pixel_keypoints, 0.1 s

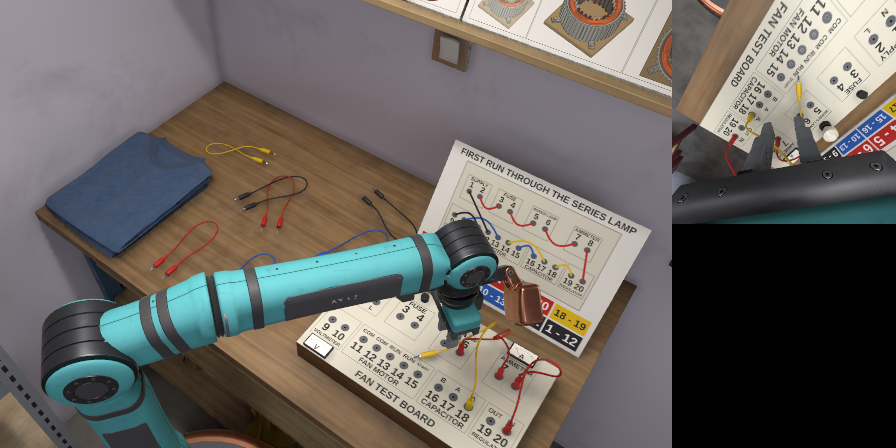R 198 193 1109, 3 66 75, -26 -72 64, 27. Camera 1153, -1 -66 -75

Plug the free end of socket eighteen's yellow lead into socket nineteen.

R623602543606677537598644536
